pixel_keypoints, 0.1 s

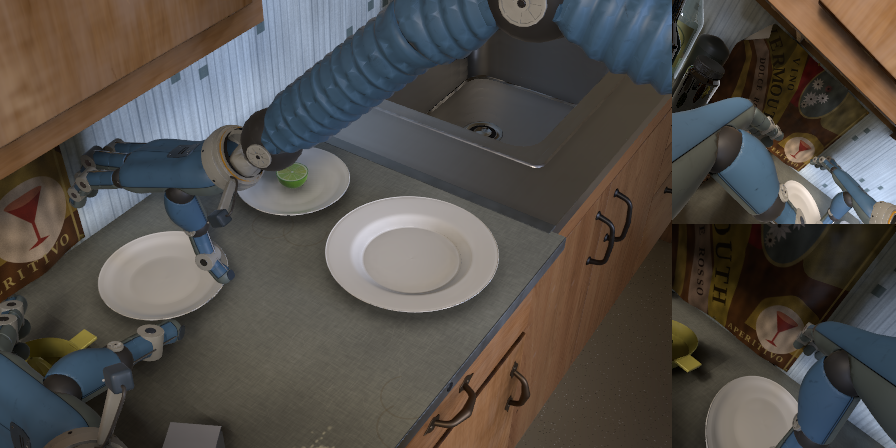R -282 27 1319, -23 68 70, -87 -47 16, 154, tips 26 -52 172, 37 200 172, 7 201 173, -22 202 168. L -277 114 975, 19 -37 91, 98 8 -17, 154, tips 26 17 196, 37 -167 199, 7 -168 200, -22 -169 194. Camera 939, -3 -76 -65

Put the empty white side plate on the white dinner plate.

R317459511372576501273523511t500499500i500500499m500500500r500500500 L200736500326663500182639500
